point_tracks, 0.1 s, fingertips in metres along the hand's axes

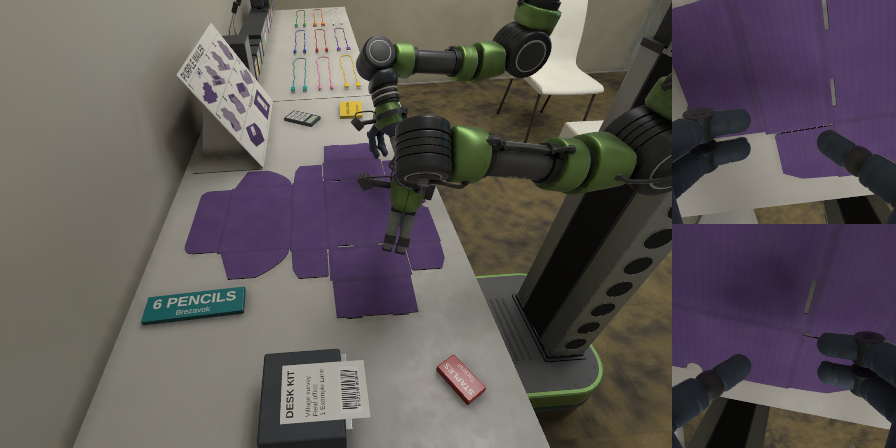R 124 -151 906, 6 77 64, -35 -59 73, 45, tips 0 -32 129, 12 31 131, -12 31 131. L 110 23 692, -9 74 67, 22 -64 74, 45, tips 0 32 130, 12 -31 130, -12 -31 130. Base. Camera 571, -3 -73 -68
0: (387.0, 115.0, 0.829)
1: (391.5, 167.8, 0.882)
2: (379.5, 155.5, 0.930)
3 thumb: (0.000, -0.032, 0.129)
4 index: (0.012, 0.031, 0.131)
5 middle: (-0.012, 0.031, 0.131)
10: (408.0, 183.4, 0.612)
11: (395.4, 224.1, 0.716)
12: (392.0, 247.3, 0.668)
13 thumb: (0.000, 0.032, 0.130)
14 index: (0.012, -0.031, 0.130)
15 middle: (-0.012, -0.031, 0.130)
base: (0.000, 0.000, 0.000)

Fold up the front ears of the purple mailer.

0: (393.5, 109.8, 0.865)
1: (395.2, 161.6, 0.915)
2: (387.3, 149.5, 0.966)
3 thumb: (0.000, -0.032, 0.130)
10: (423.0, 193.3, 0.619)
11: (409.6, 228.9, 0.727)
12: (412.3, 254.4, 0.681)
13 thumb: (0.000, 0.031, 0.130)
14 index: (0.012, -0.030, 0.131)
15 middle: (-0.012, -0.030, 0.131)
